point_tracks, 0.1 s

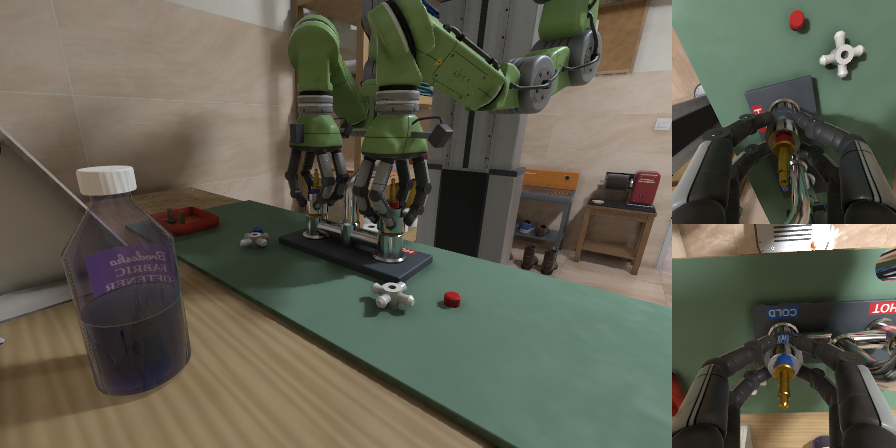R -36 -45 597, 0 95 30, 74 20 -64, 18, tips 20 -17 145, 18 18 145, -18 18 145, -18 -19 145. L 85 -12 498, 0 95 30, -83 17 -53, 20, tips 20 18 145, 18 -18 145, -18 -17 145, -18 18 145. Base. Camera 228, 0 -95 -30
0: (314.7, 131.2, 0.561)
1: (308.5, 197.2, 0.609)
2: (323.3, 200.4, 0.585)
3: (0.020, -0.017, 0.145)
4: (0.018, 0.018, 0.145)
5: (-0.018, 0.018, 0.145)
6: (-0.018, -0.019, 0.145)
10: (394.4, 134.5, 0.462)
11: (380.4, 217.3, 0.488)
12: (399.8, 213.2, 0.509)
13: (0.020, 0.018, 0.145)
14: (0.018, -0.018, 0.145)
15: (-0.018, -0.017, 0.145)
16: (-0.018, 0.018, 0.145)
base: (0.000, 0.000, 0.000)

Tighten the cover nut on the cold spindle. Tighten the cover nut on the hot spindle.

0: (314.6, 131.0, 0.562)
1: (312.3, 197.3, 0.607)
2: (318.9, 199.7, 0.589)
3: (0.018, 0.005, 0.134)
4: (0.019, -0.015, 0.127)
5: (-0.017, -0.016, 0.126)
6: (-0.017, 0.016, 0.127)
10: (394.7, 133.6, 0.462)
11: (383.2, 215.4, 0.493)
12: (397.9, 213.8, 0.501)
13: (0.018, -0.005, 0.134)
14: (0.019, 0.016, 0.126)
15: (-0.017, 0.017, 0.126)
16: (-0.017, -0.015, 0.128)
